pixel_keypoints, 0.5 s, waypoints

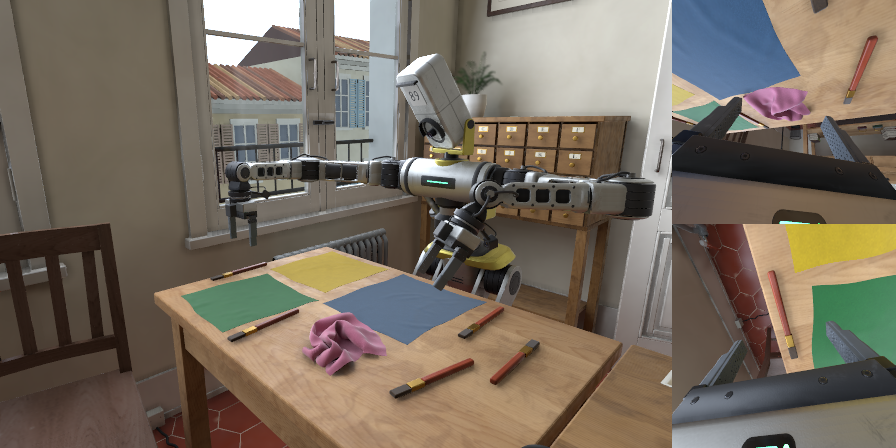R -293 45 1317, 1 97 24, 68 17 -72, 110. L 206 111 910, -54 83 10, 8 17 -98, 110. Base. Camera 1210, -1 -97 -24

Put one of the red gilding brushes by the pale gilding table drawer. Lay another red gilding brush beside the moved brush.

R404464500396514500418526500 L643508522653601549610569522
